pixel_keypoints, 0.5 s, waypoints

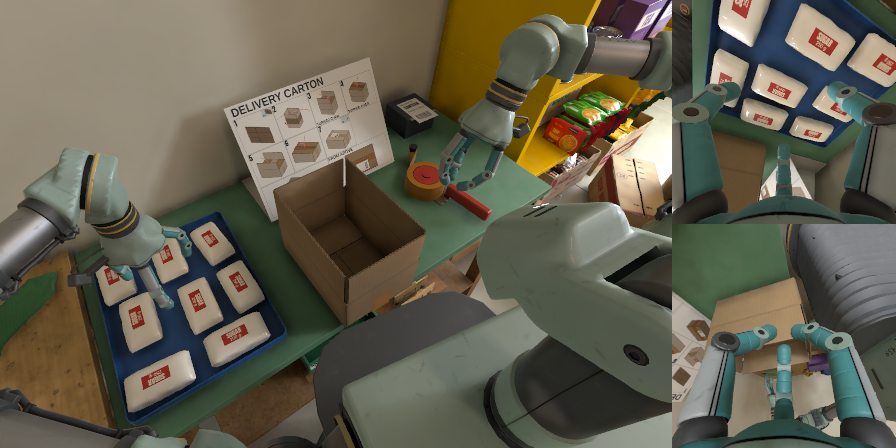R 223 -86 675, -33 76 56, -14 55 -83, 20, tips 0 -18 146, 16 9 147, -15 9 147. L -321 93 650, 1 63 78, -100 -2 3, 106, tips 0 61 147, 53 -31 147, -53 -31 146. Base. Camera 733, -2 -63 -78

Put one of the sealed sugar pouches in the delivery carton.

R652344501615425496617437503t500500500i500500500m500500500 L330526589320604544385557609t500500500i500500500m500500500 B499499500
